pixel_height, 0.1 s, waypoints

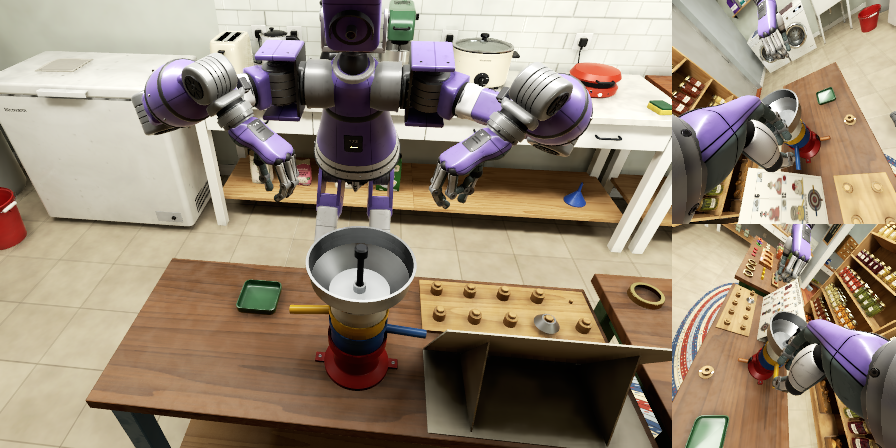R -114 439 675, 0 100 0, 89 0 -45, 20, tips 15 29 124, 21 64 125, 4 64 125, -12 65 122. L 214 439 637, 0 100 0, 97 0 23, 20, tips 15 -29 124, 23 -64 125, 6 -65 125, -10 -40 66. Base. Camera 827, 0 62 79, 100 0 0

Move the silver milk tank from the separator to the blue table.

R277185389499500500499t500500500i500500500m500499500r500501500 L453196389500500500499t500500500i500500500m500500500r500499500 B510494507
